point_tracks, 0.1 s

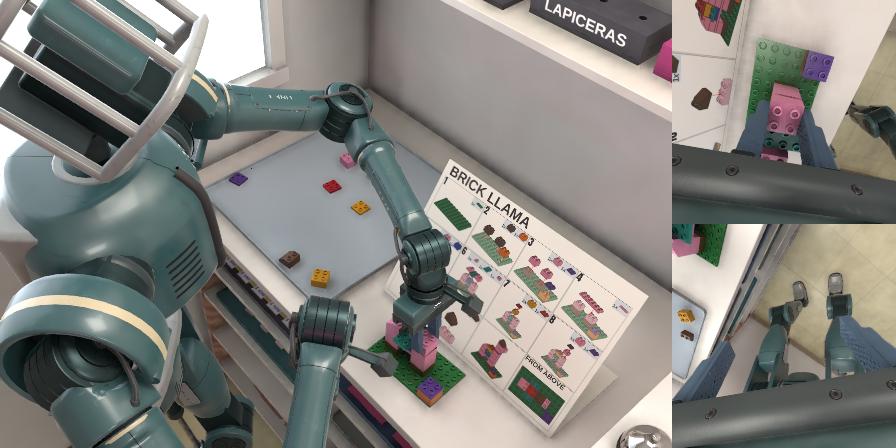R -22 223 1055, -5 49 87, -8 87 -49, 110. L 155 199 1247, 8 75 66, -74 49 -47, 30. Base. Camera 1120, -1 -71 -71
0: (322.7, 347.4, 0.951)
1: (323.5, 333.5, 1.087)
2: (315.7, 419.6, 1.023)
10: (424.8, 290.3, 1.167)
11: (414.4, 345.9, 1.235)
12: (434.1, 329.7, 1.258)
base: (0.000, 0.000, 0.000)

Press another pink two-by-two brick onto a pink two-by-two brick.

0: (322.7, 347.3, 0.950)
1: (323.6, 333.5, 1.087)
2: (315.8, 419.6, 1.023)
10: (425.1, 288.8, 1.165)
11: (420.6, 339.6, 1.239)
12: (428.5, 333.1, 1.249)
